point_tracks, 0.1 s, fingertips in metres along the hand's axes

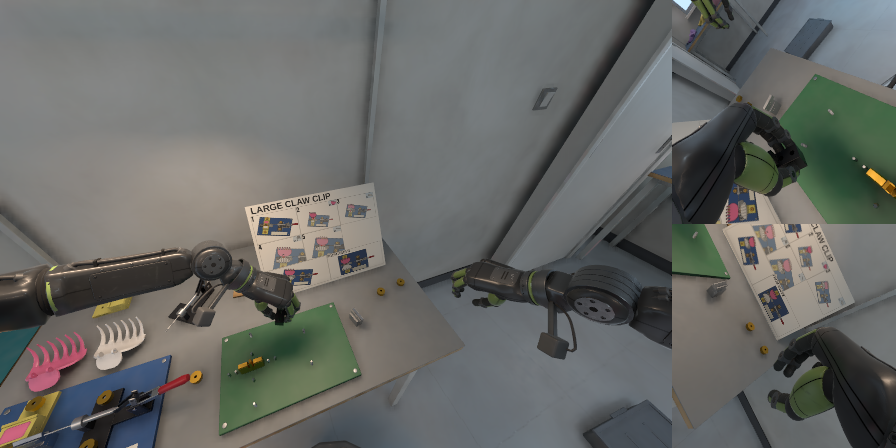R 308 168 520, 7 57 82, -75 -51 42, 23, tips 15 28 125, 24 66 125, 6 66 125, -10 40 66, -21 39 59. L -136 223 548, -1 75 66, -100 0 -1, 17, tips 15 -29 124, 23 -62 125, 6 -61 125, -10 -43 56, -22 -42 51. Base. Head -3 39. Camera 634, 0 -78 -63
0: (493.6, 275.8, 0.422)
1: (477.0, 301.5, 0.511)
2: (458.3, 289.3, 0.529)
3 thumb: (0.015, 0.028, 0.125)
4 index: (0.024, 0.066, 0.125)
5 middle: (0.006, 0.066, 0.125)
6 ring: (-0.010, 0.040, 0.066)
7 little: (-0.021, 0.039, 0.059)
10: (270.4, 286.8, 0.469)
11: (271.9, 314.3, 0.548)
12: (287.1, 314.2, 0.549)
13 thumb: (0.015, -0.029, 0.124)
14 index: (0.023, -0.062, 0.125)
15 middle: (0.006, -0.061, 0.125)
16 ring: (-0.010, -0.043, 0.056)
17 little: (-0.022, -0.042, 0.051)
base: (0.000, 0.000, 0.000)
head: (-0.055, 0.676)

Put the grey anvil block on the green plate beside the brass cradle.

0: (493.6, 275.5, 0.421)
1: (476.9, 301.3, 0.510)
2: (458.2, 289.1, 0.529)
4 index: (0.024, 0.067, 0.126)
5 middle: (0.006, 0.067, 0.125)
6 ring: (-0.010, 0.040, 0.065)
10: (255.6, 294.0, 0.460)
11: (260.5, 323.8, 0.533)
12: (268.8, 326.8, 0.528)
13 thumb: (0.016, -0.041, 0.121)
14 index: (0.022, -0.056, 0.124)
15 middle: (0.006, -0.057, 0.123)
17 little: (-0.022, -0.042, 0.050)
